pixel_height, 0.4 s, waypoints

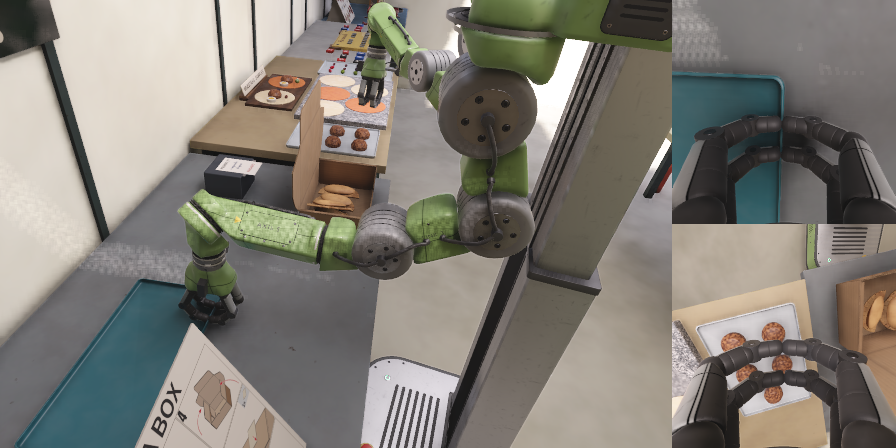R 138 504 1349, -4 99 -13, -34 -14 -93, 0, tips 19 -7 130, 18 6 131, -18 6 130, -18 -7 130. L -206 695 624, -5 100 1, 99 5 -13, 0, tips 19 4 129, 18 -10 130, -18 -10 130, -18 4 130. Base. Camera 697, 4 58 81, 100 -7 0

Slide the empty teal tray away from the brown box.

R368106193t500502500i500498498m500497499r500502499 L137360002500457501500t500487490i500521485m500522485r500478482 B500500500
